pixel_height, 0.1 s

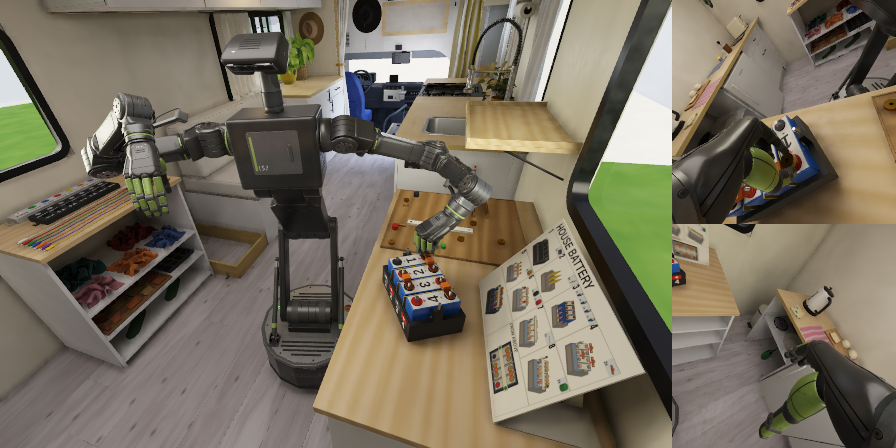R -446 344 658, -1 100 0, 33 0 -95, 96, tips 15 -12 123, 21 106 124, 4 106 125, -13 107 122, -28 104 102. L 231 590 703, 0 100 -1, 99 1 17, 9, tips 15 -29 124, 16 -63 126, 7 -44 69, -10 -42 62, -21 -40 56. Base. Camera 726, -4 56 83, 100 7 0

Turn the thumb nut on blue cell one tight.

R164198382t500500500 L426250135500500500491t497486496i504514495m500500500r500500500l500500500 B500500500
